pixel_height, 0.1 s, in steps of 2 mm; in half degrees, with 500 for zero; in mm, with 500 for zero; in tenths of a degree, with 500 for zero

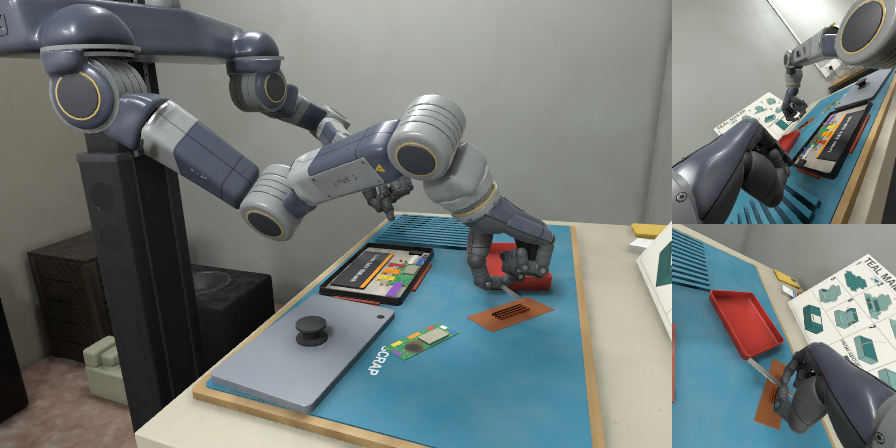R 200 257 542, 4 100 1, 94 -4 35, 0, tips 18 36 106, 20 53 108, 7 43 69, -10 41 61, -21 40 55. L 90 230 827, 26 79 -55, -34 61 72, 0, tips 21 -44 80, 17 -47 124, 6 -44 75, -10 -40 66, -22 -39 60. Base. Camera 1140, -1 28 96, 100 5 0

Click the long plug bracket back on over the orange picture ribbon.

R469280441500520502501t500504498i500497498m500500500r500500500l500500500 L397220451500507500500t500500500i500499501m500500500r500500501l500500500 B500500500
